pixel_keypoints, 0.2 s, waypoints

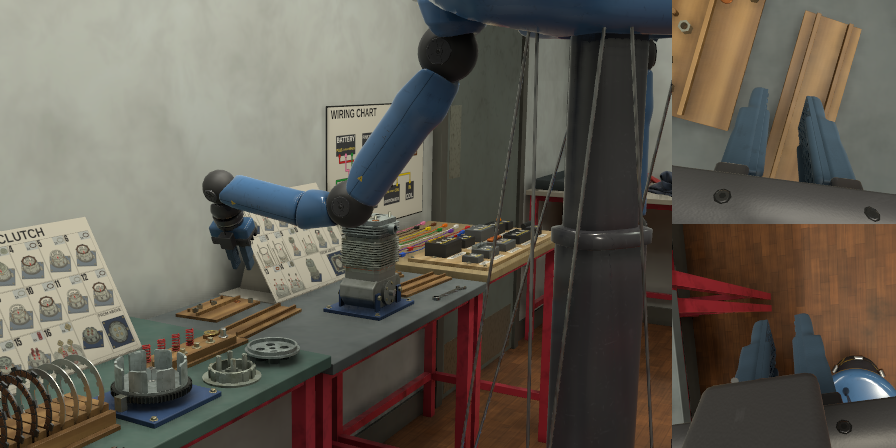R 653 -28 2171, 7 76 65, 89 25 -38, 17. L -221 91 2021, 16 78 61, 94 6 -33, 25. Base. Camera 1349, 0 -99 -17

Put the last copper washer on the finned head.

R759440502 L394512502415572502398570502 B500500500
